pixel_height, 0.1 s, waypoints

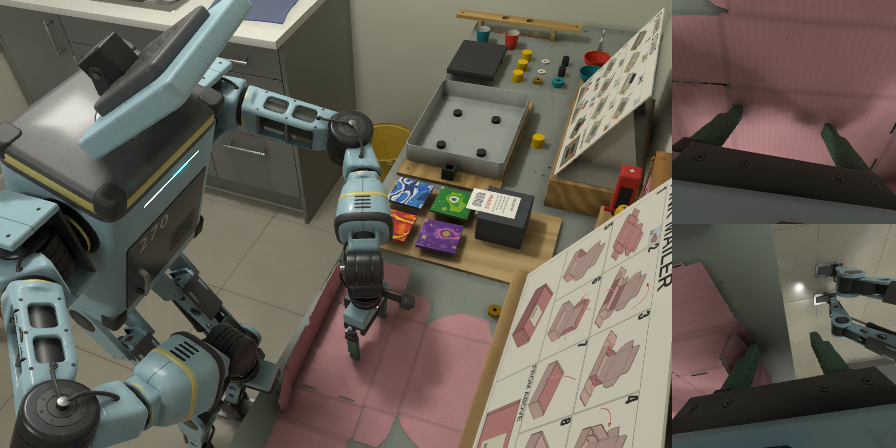R -230 1056 627, 7 97 22, -94 -1 35, 70. L -9 1070 756, 0 100 0, -50 0 -87, 110. Base. Camera 1085, -5 70 71, 100 7 0

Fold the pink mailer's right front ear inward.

R277389026502498503501 L368336000499502501501 B500500500
